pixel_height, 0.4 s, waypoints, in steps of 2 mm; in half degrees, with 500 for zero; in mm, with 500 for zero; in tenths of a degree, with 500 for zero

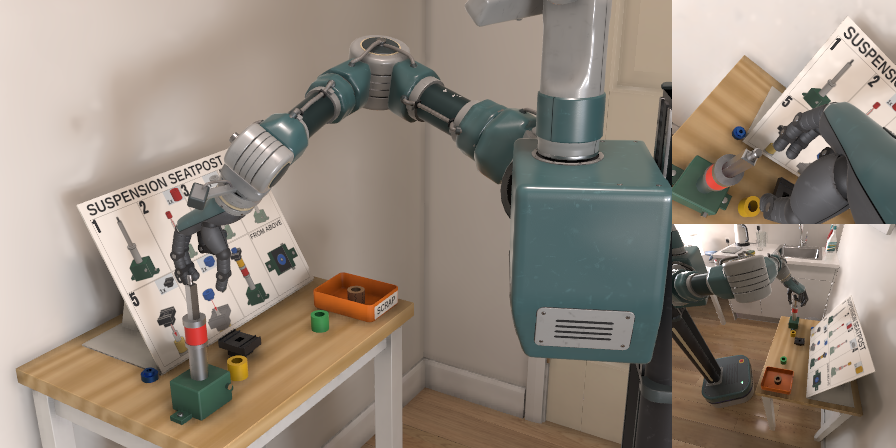R -207 516 1139, 0 100 1, -82 -1 57, 44, tips 15 17 124, 24 76 126, 6 76 125, -10 41 66, -22 39 60. Base. Camera 1469, -1 36 93, 100 3 0

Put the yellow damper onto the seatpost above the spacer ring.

R233342410500500500501t500500500i500499500m500500500r500500500l501500499 B500500500
